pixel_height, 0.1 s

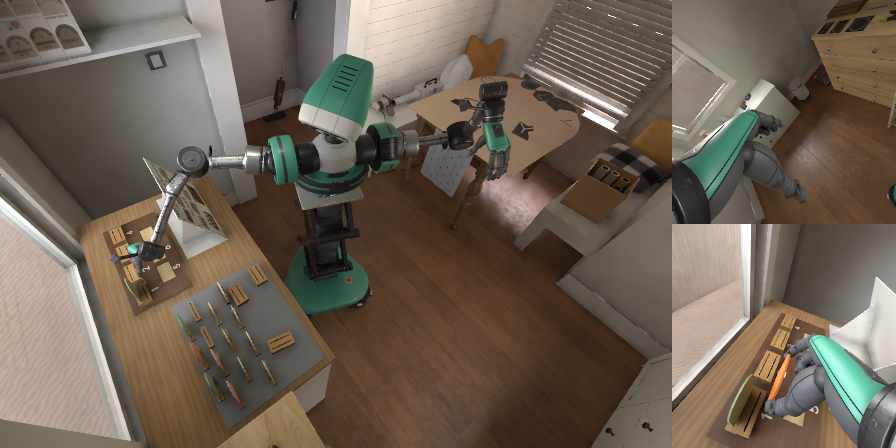R -693 1105 617, -33 92 -20, -60 -4 80, 49, tips 15 4 125, 15 91 126, 6 44 67, -10 41 60, -21 40 54. L 515 675 789, 0 100 0, -29 0 96, 96, tips 15 12 123, 21 -106 124, 4 -106 125, -13 -107 122, -28 -104 102. Base. Camera 1268, 5 79 61, 100 -6 0

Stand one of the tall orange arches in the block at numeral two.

R135265164500500500485t500505500i500495500m500500500r500500500l500500500 L481165592500500500500 B490491500
